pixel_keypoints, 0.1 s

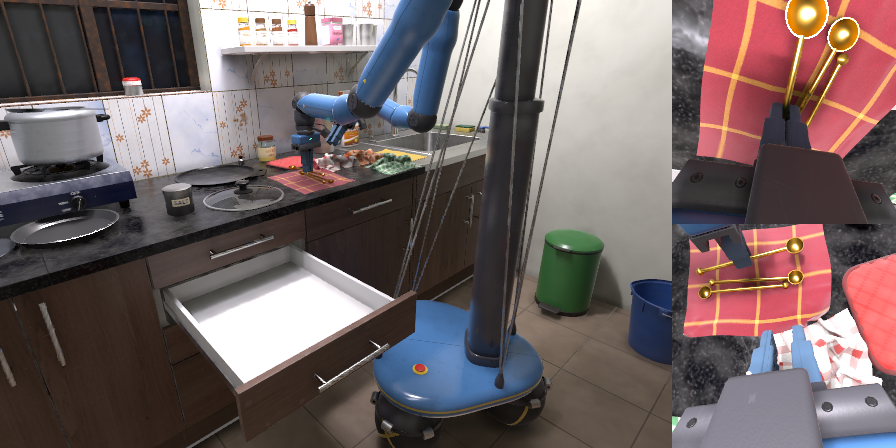R -15 -320 1526, -48 86 -14, -66 -26 71, 19. L -101 -198 1411, 4 93 37, 72 -28 64, 5. Base. Camera 1182, -4 -93 -37

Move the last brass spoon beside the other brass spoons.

R510337500 L471362507475413505471414510 B500500500
